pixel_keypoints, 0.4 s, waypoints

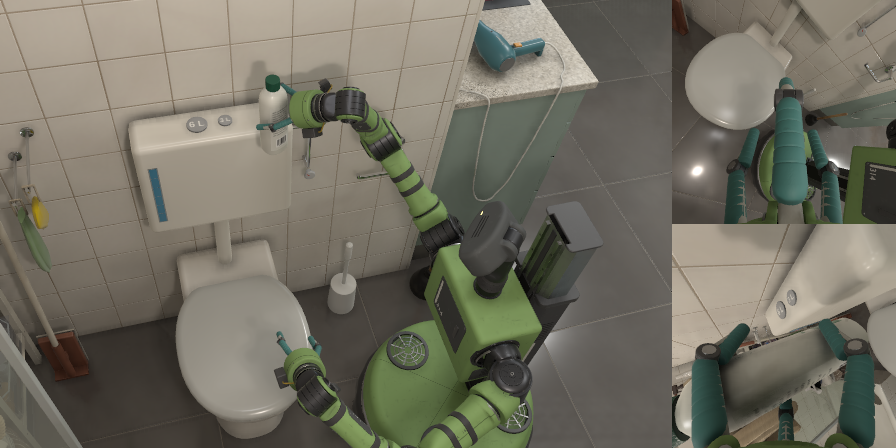R -154 -258 1632, -81 -2 59, 57 24 79, 88. L -99 282 1620, -26 -28 92, 26 -94 -21, 75. Camera 1846, 7 -59 -80

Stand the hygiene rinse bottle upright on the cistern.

R464285526415276533439299520 L468718500462652499451708500
